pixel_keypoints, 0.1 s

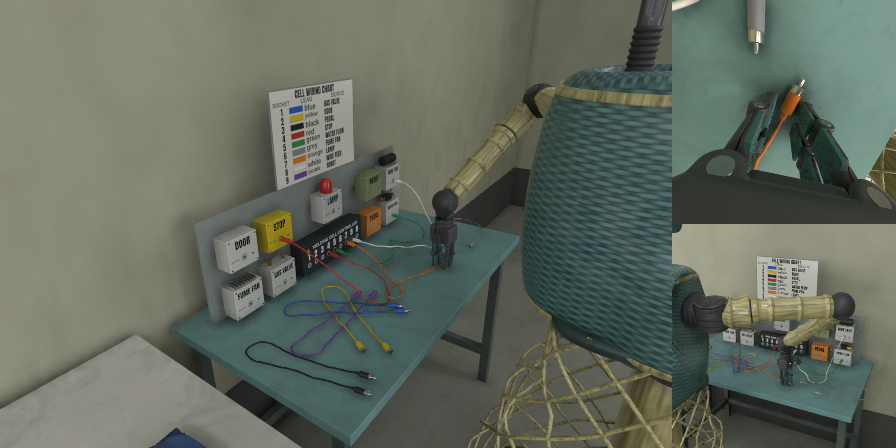R 386 134 1557, 7 90 43, 71 26 -65, 29. Base. Camera 775, -3 -92 -40

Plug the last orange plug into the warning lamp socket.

R606511500603554494608556506 B500500500
